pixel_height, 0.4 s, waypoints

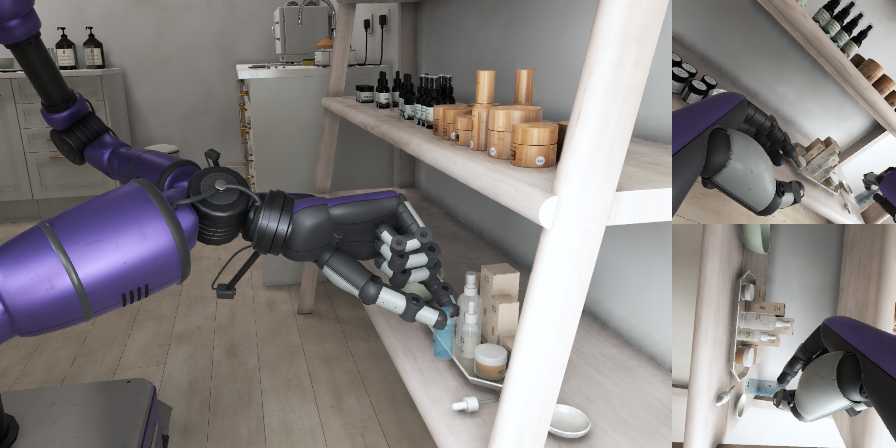R 128 352 720, 69 54 -48, 65 -17 74, 0, tips 22 77 216, 28 113 219, 11 79 109, -18 76 98, -39 73 89. L -37 360 1074, 45 22 -86, -88 -3 -47, 42, tips 27 -47 218, 41 -116 219, 11 -116 219, -17 -70 116, -37 -69 104. Camera 487, -1 29 96, 100 3 0

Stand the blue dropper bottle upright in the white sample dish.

R489338119501516499500t500512496i501489497r500500499l500500499 L321242126500500500501t500499500m500500500r500500500l500500500
